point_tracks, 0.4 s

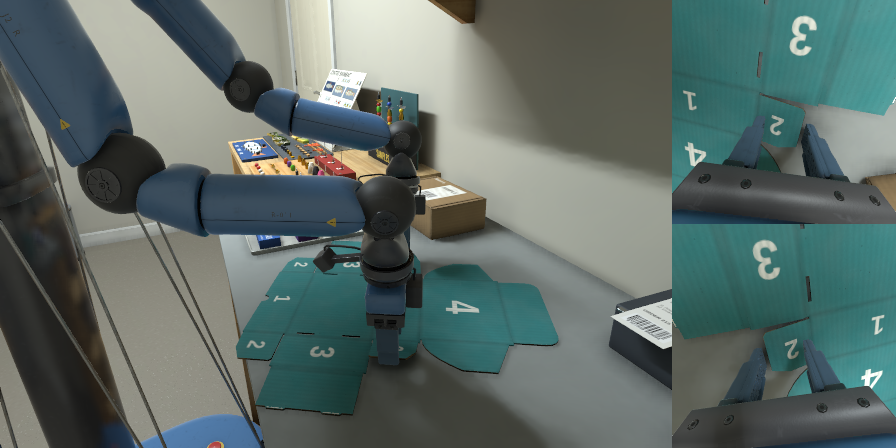R 79 170 665, 9 85 52, 17 -53 83, 49. L 136 54 939, 3 97 22, 20 -23 95, 48. Base. Camera 449, -6 -92 -38
0: (386.2, 274.3, 0.603)
1: (387.2, 357.9, 0.636)
2: (390.8, 323.0, 0.693)
10: (401.2, 191.7, 0.912)
11: (402.2, 244.9, 0.971)
12: (400.2, 254.3, 0.906)
base: (0.000, 0.000, 0.000)

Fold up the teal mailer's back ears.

0: (386.6, 270.1, 0.606)
1: (387.8, 351.2, 0.645)
2: (391.4, 315.8, 0.701)
10: (400.9, 191.1, 0.907)
11: (401.8, 246.2, 0.960)
12: (399.9, 254.1, 0.895)
